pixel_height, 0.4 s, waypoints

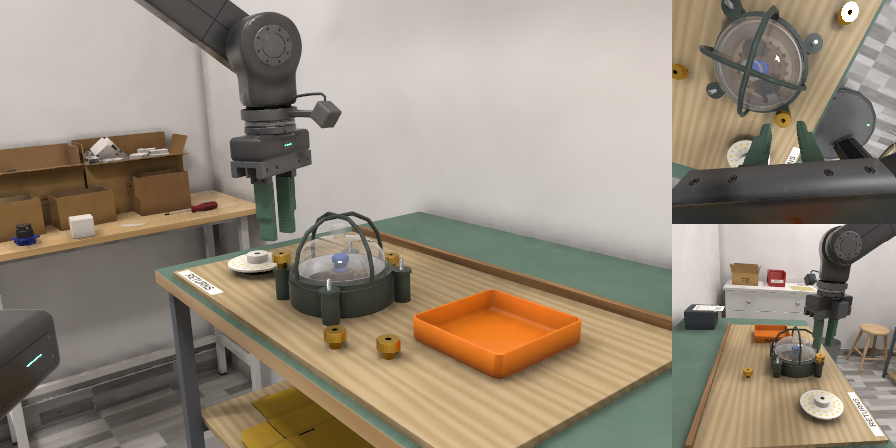R -84 193 768, 0 100 0, -49 0 -87, 31. Camera 298, -1 24 97, 100 5 0

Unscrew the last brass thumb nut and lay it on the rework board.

R280247078500502500500
